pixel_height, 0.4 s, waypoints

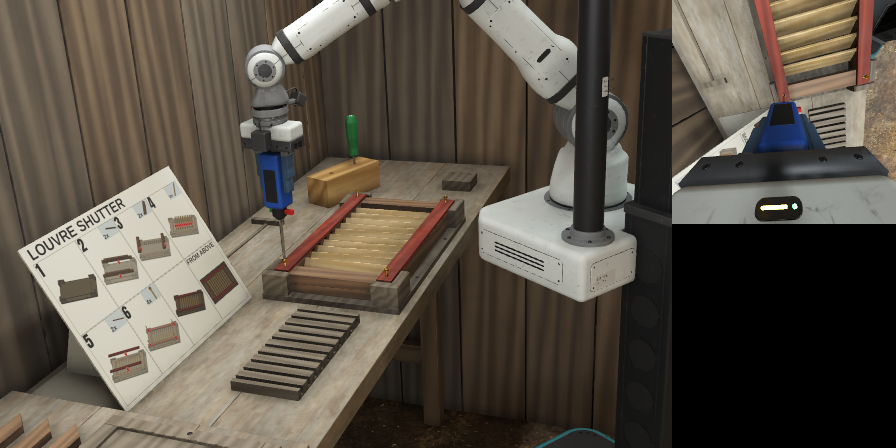R -151 543 1622, 0 100 0, 87 0 -50, 42. Base. Camera 769, -3 36 93, 100 7 0

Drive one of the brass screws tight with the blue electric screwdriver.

R276187217501500500488 B500500500
